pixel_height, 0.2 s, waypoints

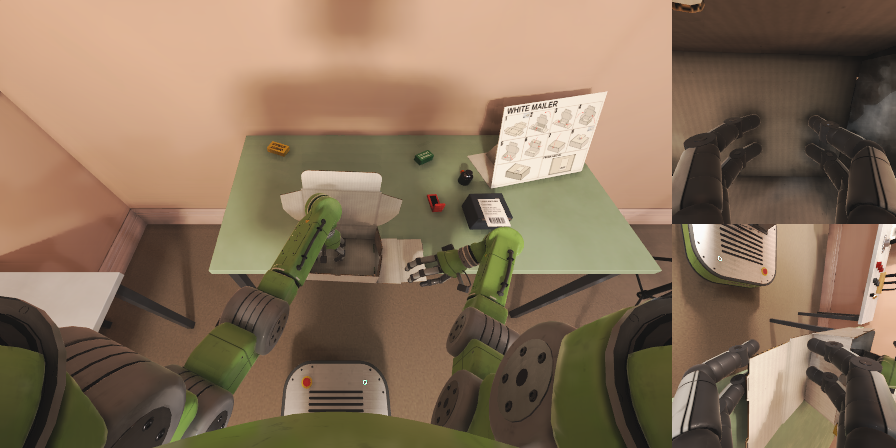R 249 778 308, -70 71 -6, -71 -70 -6, 53, tips 18 -35 146, 18 34 146, -18 34 147, -18 -35 147. L -33 801 397, 0 100 1, -100 0 5, 53, tips 19 34 146, 18 -34 146, -18 -34 146, -18 34 146. Base. Head 0 57. Camera 817, 0 84 54, 100 0 0

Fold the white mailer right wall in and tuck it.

R414268080500500501501t500500500i500501500m500500500r500500500 L325255007499500500501t500500500i500500502m500499500r500500500 B500500500
